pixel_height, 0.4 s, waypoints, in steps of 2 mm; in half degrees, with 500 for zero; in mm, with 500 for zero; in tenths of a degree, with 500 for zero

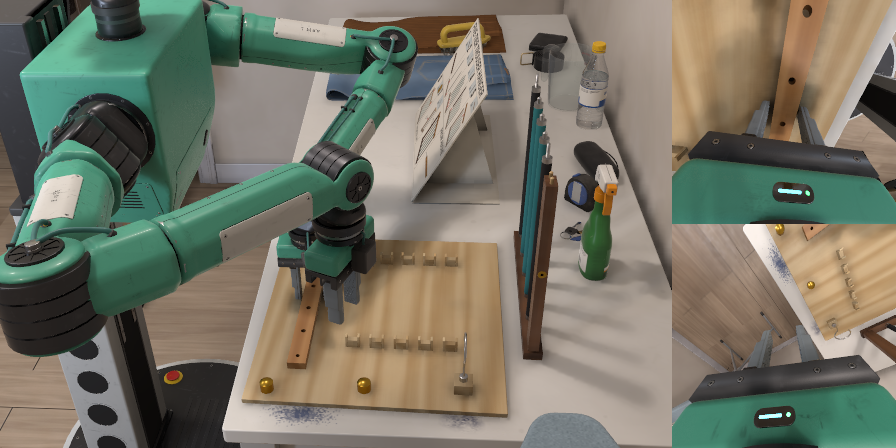R -26 737 877, 0 100 1, 48 -1 88, 36. L -93 983 1209, 0 100 -1, -99 0 12, 43. Base. Camera 1757, -3 57 82, 100 5 0

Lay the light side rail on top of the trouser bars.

R343304510 L312291387500500500459 B500500500
